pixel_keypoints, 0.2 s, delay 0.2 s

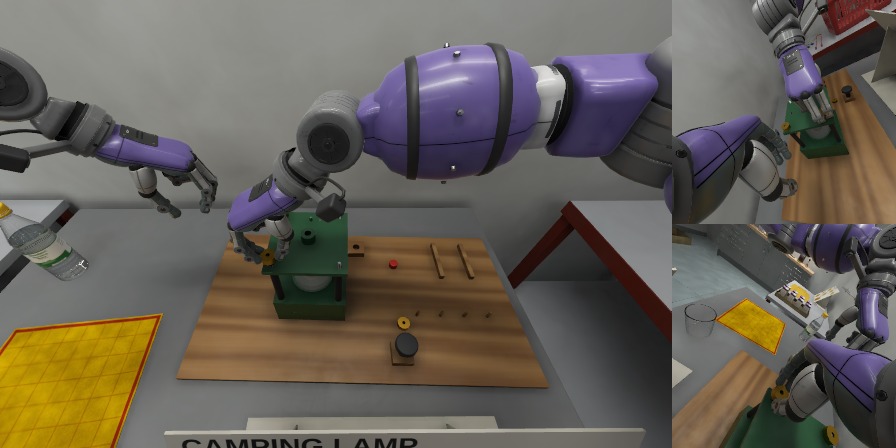R -106 45 412, 0 68 73, -100 0 0, 17, tips 16 31 124, 23 63 125, 6 62 125, -10 43 56. L -239 -28 427, 0 68 73, -91 31 -29, 28, tips 15 -25 124, 24 -68 125, 7 -69 126, -10 -40 66. Base. Head 0 47. Camera 1287, 0 -68 -73

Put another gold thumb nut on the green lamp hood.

R414456505439543504425543504t501515496i498491497m500493497r500500500 L315372500337479500369467500t500501500i500500500m500500500r500500500
